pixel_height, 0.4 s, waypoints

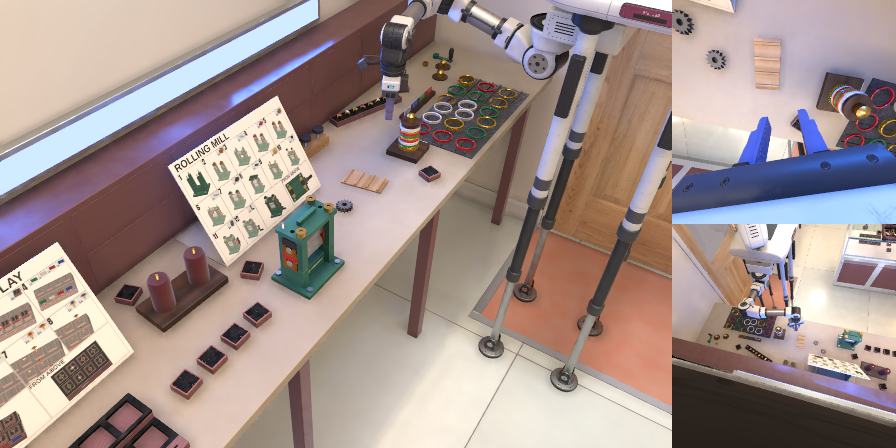R 153 877 1482, -1 100 -1, 14 1 99, 37. Base. Camera 1110, 0 66 75, 100 0 0

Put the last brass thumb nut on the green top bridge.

R399086233501452500500 B500500500
